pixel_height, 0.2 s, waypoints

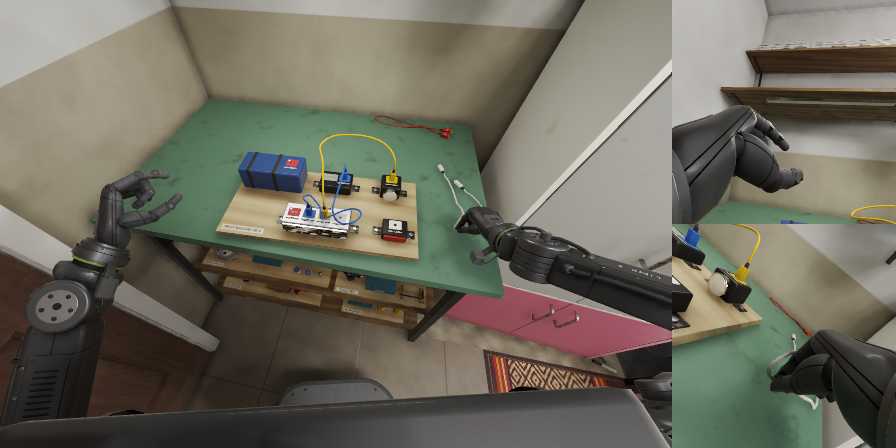R 308 503 363, -10 93 36, -3 -36 93, 0, tips 13 36 106, 15 43 106, 6 38 53, -8 36 47, -18 35 42. L -273 293 293, 68 16 72, 36 78 -52, 15, tips 13 -20 105, 13 -59 105, 6 -37 62, -8 -34 55, -18 -33 50. Base. Head -3 53. Camera 532, 0 80 60, 100 0 0

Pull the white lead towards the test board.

R455227027500500500500t501516494i502484493m500499501r500500500l500500500 L167187239499500500499i500500500m500501500r500500500l500500500 B499499500 E501500
